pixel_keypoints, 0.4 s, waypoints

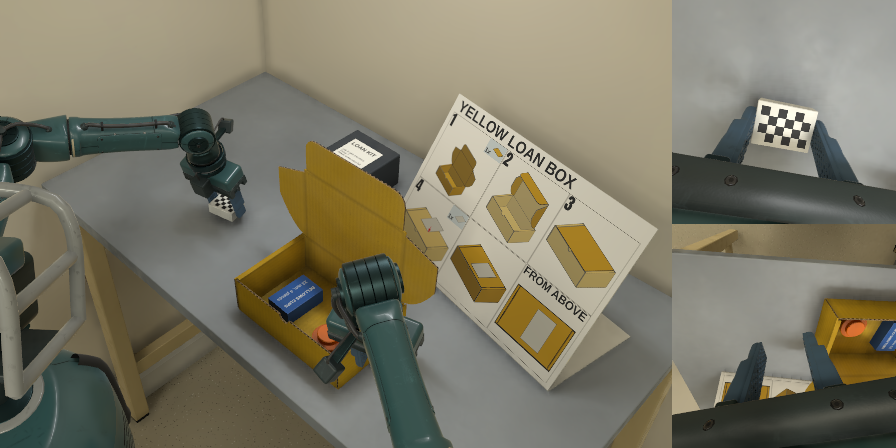R 57 185 1036, 9 56 82, -89 -32 32, 40. L -210 -38 1494, 14 57 81, 84 36 -40, 55. Base. Camera 1006, 0 -74 -67

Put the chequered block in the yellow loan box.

R553622509568708504534671508 L372359454404433458376416456 B500500500
